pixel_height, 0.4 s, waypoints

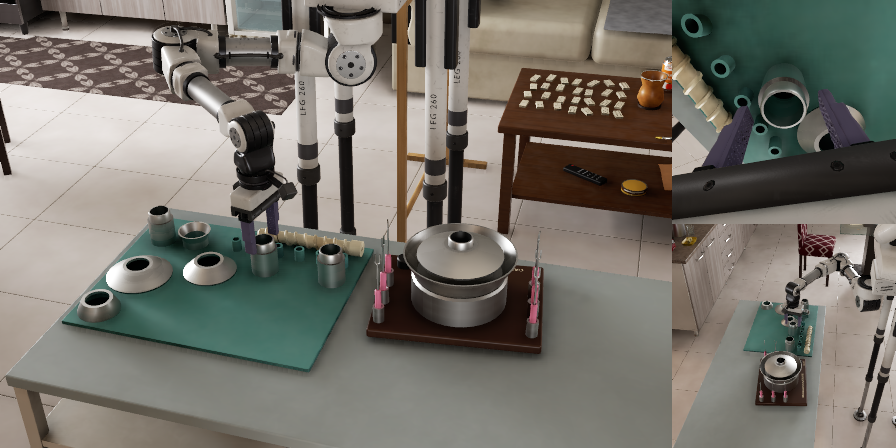R -174 943 1479, 0 100 0, -50 0 -87, 66. Base. Camera 1024, -2 53 85, 100 4 0

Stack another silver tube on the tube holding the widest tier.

R262248056500500500500 B500500500
